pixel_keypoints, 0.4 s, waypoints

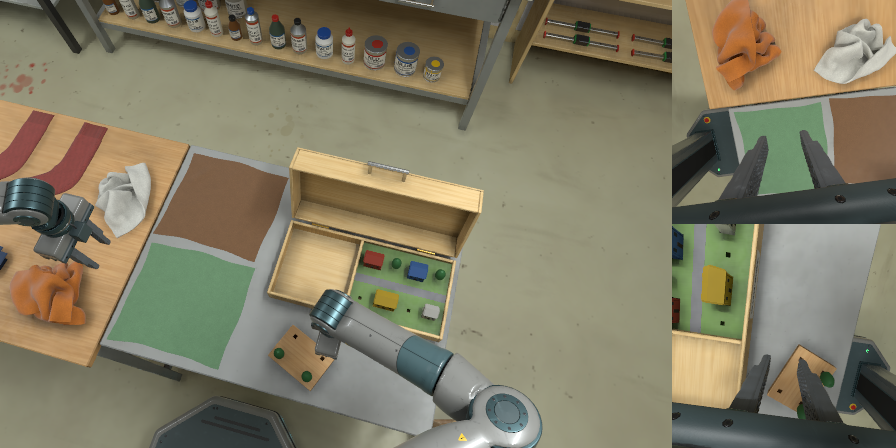R -5 268 1124, 0 40 92, -25 89 -38, 41. L -540 64 1074, 0 40 92, 24 -89 39, 49. Base. Camera 1265, 0 -40 -92

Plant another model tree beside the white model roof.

R468708486474699488467738487 L235510500 B500500500
